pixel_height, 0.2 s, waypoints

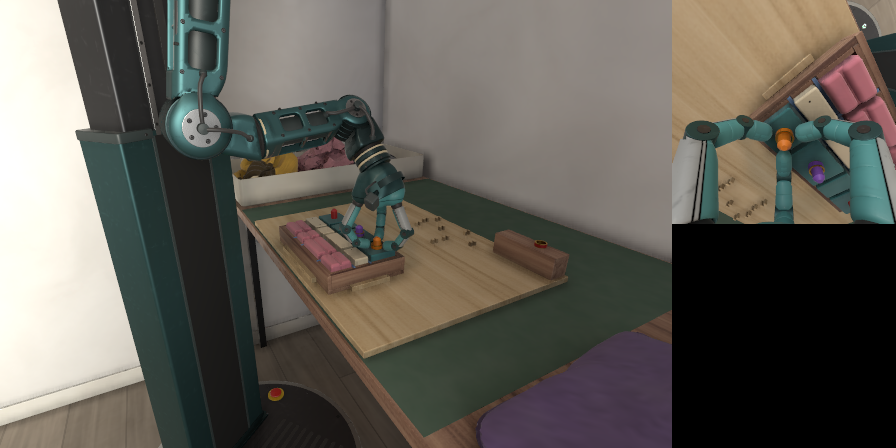R 72 312 652, -1 100 0, -73 -1 68, 30, tips 0 -24 136, 20 11 136, -20 12 136. Base. Camera 374, -1 37 93, 100 2 0

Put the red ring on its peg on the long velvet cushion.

R378236082500499500501t500501499i500500500m500500500 B500500500
